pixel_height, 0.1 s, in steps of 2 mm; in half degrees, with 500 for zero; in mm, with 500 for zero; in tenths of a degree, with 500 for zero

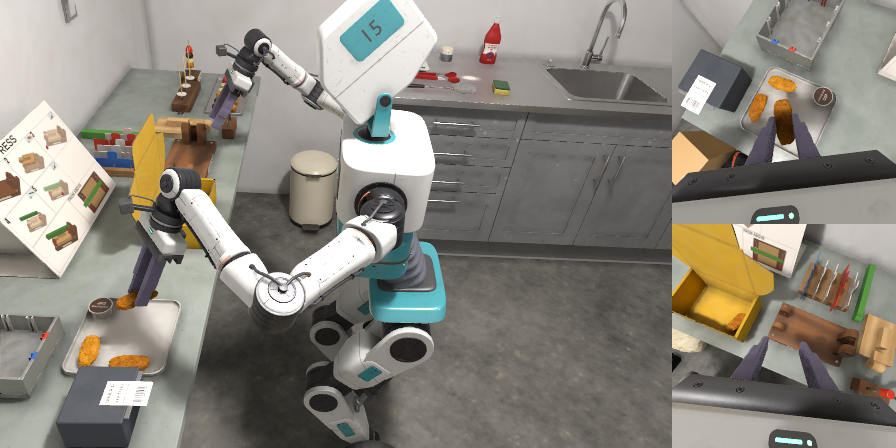R -304 700 1449, -48 87 -15, -29 0 96, 57. L -344 783 789, -35 90 -26, -59 0 81, 29. Base. Camera 1750, 5 59 81, 100 -8 0

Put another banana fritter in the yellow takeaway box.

R214119525 L138291484500502500499 B500500500
